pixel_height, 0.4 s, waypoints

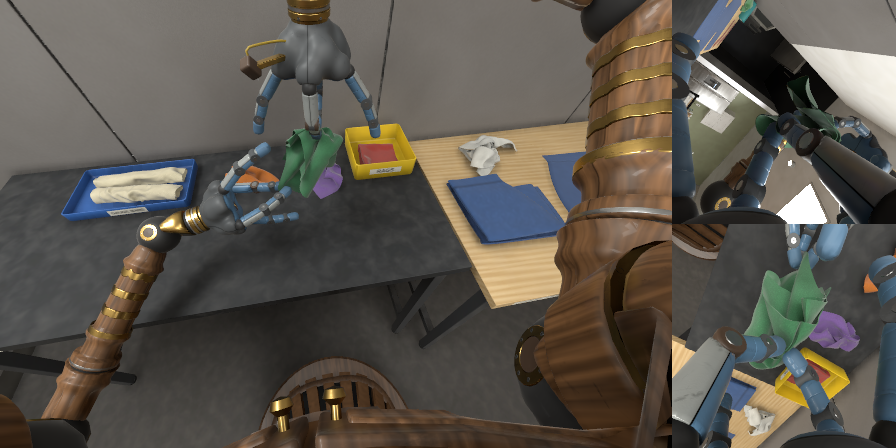R -38 308 455, 0 100 0, 5 0 100, 1, tips 0 -11 175, 116 0 177, 2 9 173, -116 0 177. L -128 441 420, 92 -13 37, -38 0 93, 0, tips 0 5 181, 116 0 177, 0 -12 183, -115 0 177. Base. Head -10 54. Camera 648, 0 81 59, 100 0 0

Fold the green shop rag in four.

R318130334500511500499t500507496i500500500m498491494r500500500 L265180241494505518500t500482490i500500500m500527483r500500500 B500500500
